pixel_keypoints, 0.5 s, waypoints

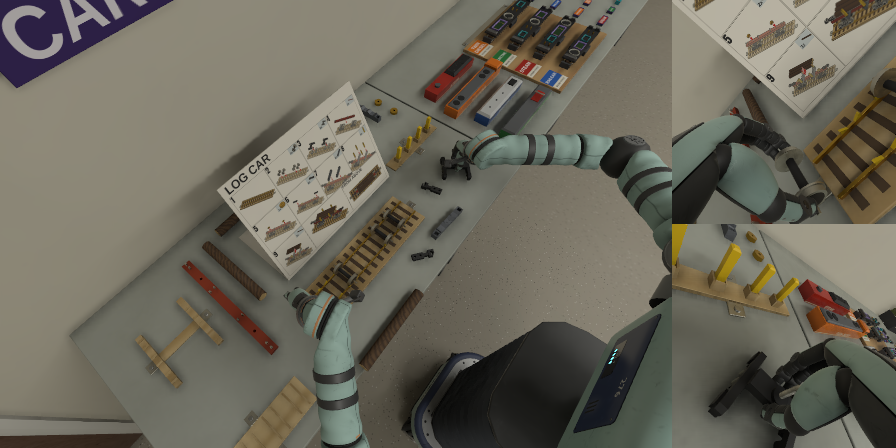R 349 -171 1041, 4 49 87, 5 -87 49, 15, tips 13 26 104, 20 53 105, 6 53 105. L -64 192 801, 8 52 85, 75 53 -39, 48, tips 13 -10 105, 20 -70 105, 6 -70 105. Base. Camera 1711, -4 -49 -87

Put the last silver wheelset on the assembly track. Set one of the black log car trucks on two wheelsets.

R631367500620414504618406497t502519493i499491497m500492496 L485557541500601540483580532t501480497i499510499m500511498 B500500500
